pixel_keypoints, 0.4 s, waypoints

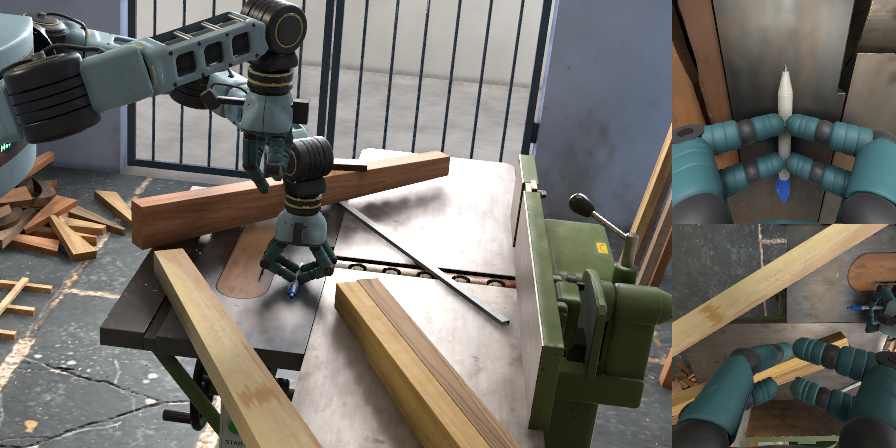R -97 -55 1529, -7 91 40, 11 -39 91, 0, tips 2 1 131, 19 14 107, -19 13 106, -19 -13 106. L -65 99 1862, -8 92 39, 99 12 -7, 0, tips 19 9 107, 19 -8 107, -19 -8 107, -19 9 107. Camera 818, 8 -92 -39

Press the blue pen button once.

R441319515443433532442421530t499499501i500500499m500500500r500500500 L467440488468542488456540488t500490491i500517485m500516486r500485485
